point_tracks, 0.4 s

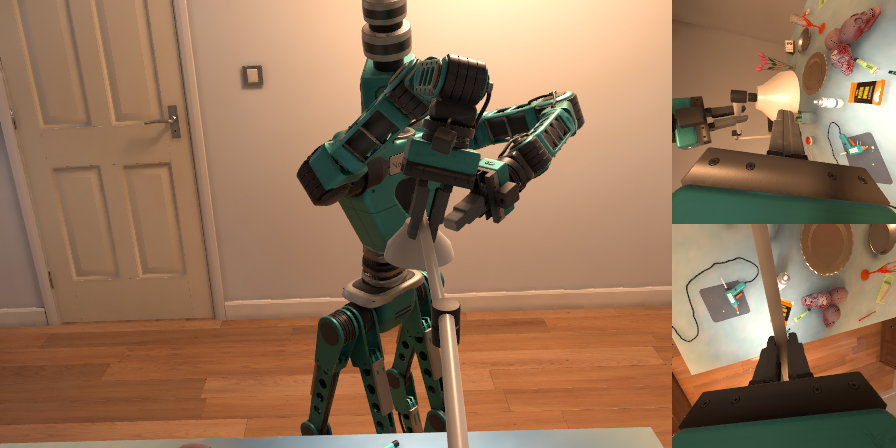R 120 10 925, -22 96 20, -98 -21 -4, 15. L 193 -4 1090, -72 54 -44, 28 80 53, 0. Camera 1633, -5 -93 -37
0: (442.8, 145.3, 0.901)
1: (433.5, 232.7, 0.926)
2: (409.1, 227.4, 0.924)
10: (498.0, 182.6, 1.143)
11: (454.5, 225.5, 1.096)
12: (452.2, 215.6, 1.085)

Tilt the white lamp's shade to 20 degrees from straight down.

0: (441.6, 146.9, 0.902)
1: (427.2, 233.0, 0.927)
2: (412.9, 229.8, 0.927)
10: (488.1, 192.7, 1.132)
11: (443.8, 236.6, 1.085)
12: (441.3, 226.6, 1.074)
